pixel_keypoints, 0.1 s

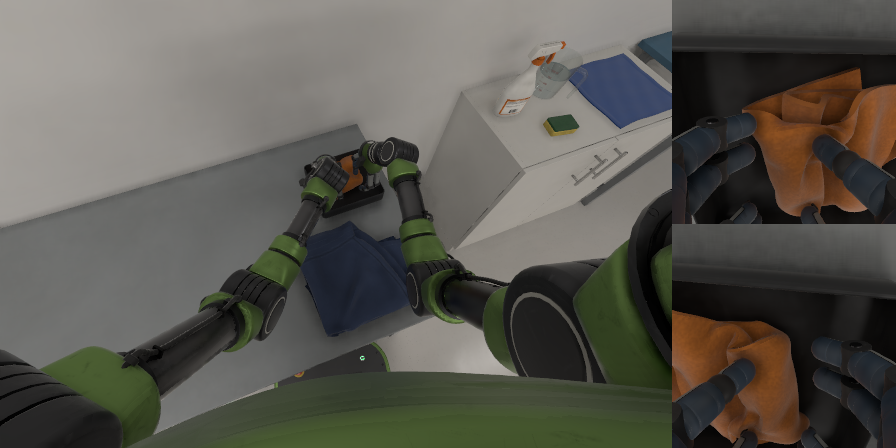R 78 -145 999, -19 38 90, 49 84 -25, 39, tips 0 -28 146, 12 27 147, -12 27 147. L -8 -115 985, 13 27 95, -31 -90 30, 38, tips 0 28 146, 12 -27 147, -12 -27 147. Base. Camera 883, 0 -44 -90

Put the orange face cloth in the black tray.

R533397500520422498527440499t500500500i500501500m500500500 L490418500494430501500458496t500500500i500500500m500501500 B500500500
